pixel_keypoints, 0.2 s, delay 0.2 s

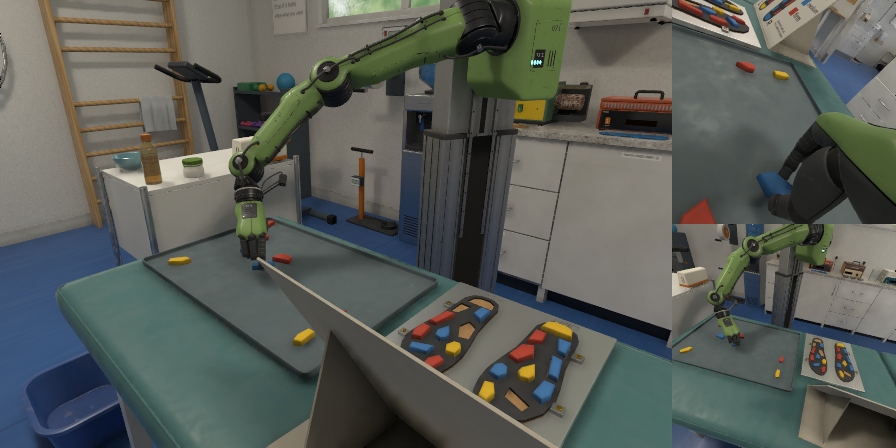R -169 86 937, 6 92 38, 12 37 -92, 7, tips 15 32 124, 16 65 125, 7 44 69, -10 41 61. Base. Camera 452, -2 -93 -36

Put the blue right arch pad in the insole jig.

R438480422447553430448559437t501510497i501490497m500500497r500501496
